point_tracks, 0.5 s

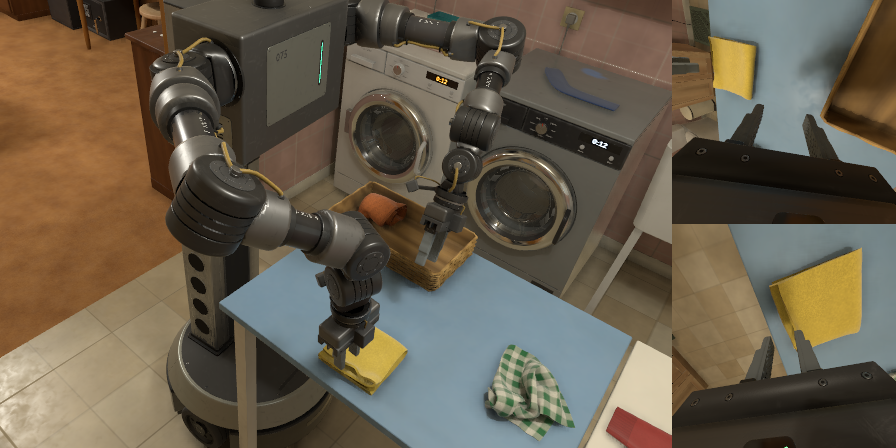R 20 243 1020, -3 74 67, 68 -47 56, 30. L 195 72 1178, -30 92 26, 53 -6 85, 56. Base. Camera 903, 9 -78 -62
0: (349.2, 313.2, 0.940)
1: (336.8, 362.6, 1.006)
2: (354.9, 346.2, 1.034)
10: (446.3, 204.5, 1.147)
11: (433.0, 254.5, 1.210)
12: (419.2, 258.5, 1.146)
base: (0.000, 0.000, 0.000)

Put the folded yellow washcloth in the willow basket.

0: (374.9, 310.3, 0.903)
1: (353.8, 356.3, 0.976)
2: (381.4, 354.4, 0.983)
10: (421.8, 235.0, 1.105)
11: (409.5, 285.3, 1.167)
12: (393.8, 291.2, 1.103)
